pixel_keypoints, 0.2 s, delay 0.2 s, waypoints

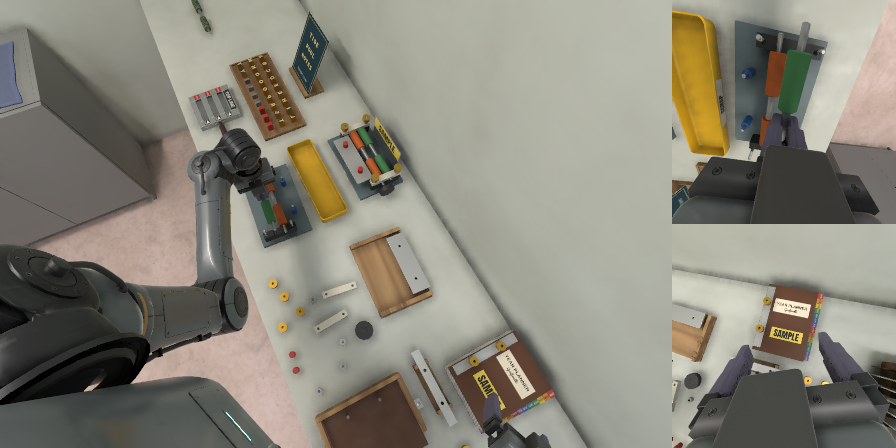R 337 372 606, 38 -10 92, 75 62 -24, 94. L -205 -84 887, 0 36 93, -92 36 -14, 11. Base. Head 42 69. Camera 902, 0 -36 -93

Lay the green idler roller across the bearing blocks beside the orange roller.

R688864501 L415427542423461538429457536 B500500499
